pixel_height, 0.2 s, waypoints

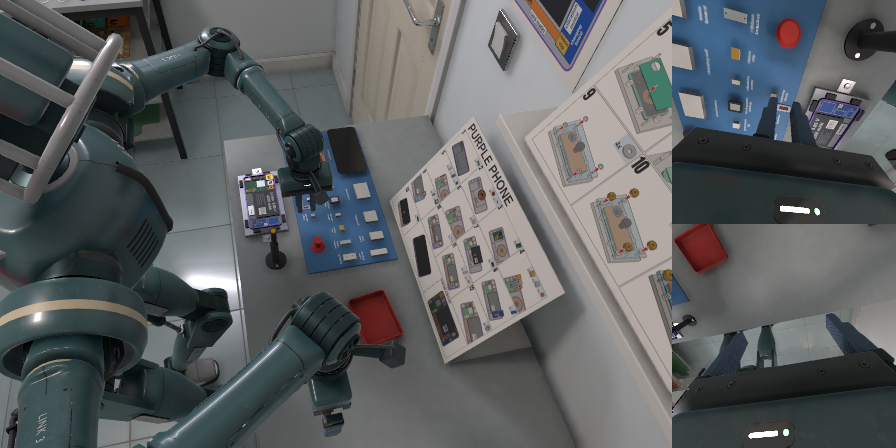R 8 723 218, 0 100 0, 22 0 -98, 110. L -33 944 699, 1 100 0, -98 1 -20, 19. Base. Camera 1004, 3 82 57, 100 -4 0

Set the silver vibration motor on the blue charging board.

R321385281 L283207058500499501497 B500500500
